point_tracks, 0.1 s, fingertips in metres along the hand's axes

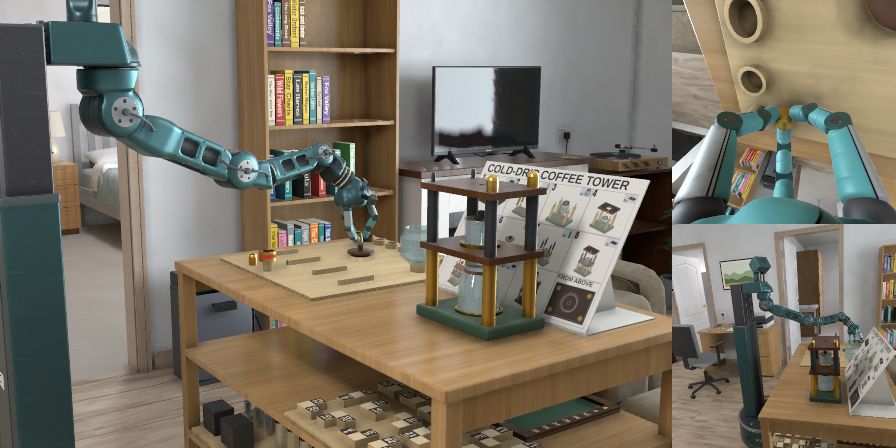R 61 29 2220, 17 92 37, -98 19 -3, 14, tips 0 -15 151, 14 8 151, -13 8 152. Base. Camera 1273, -1 -98 -18
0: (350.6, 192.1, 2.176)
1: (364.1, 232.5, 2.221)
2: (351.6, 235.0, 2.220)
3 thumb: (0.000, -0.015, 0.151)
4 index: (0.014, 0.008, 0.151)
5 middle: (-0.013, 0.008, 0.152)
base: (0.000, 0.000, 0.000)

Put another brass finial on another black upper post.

0: (350.6, 182.7, 2.172)
1: (361.5, 223.8, 2.216)
2: (354.2, 225.3, 2.216)
3 thumb: (0.000, -0.005, 0.147)
4 index: (0.002, 0.001, 0.144)
5 middle: (0.000, 0.001, 0.144)
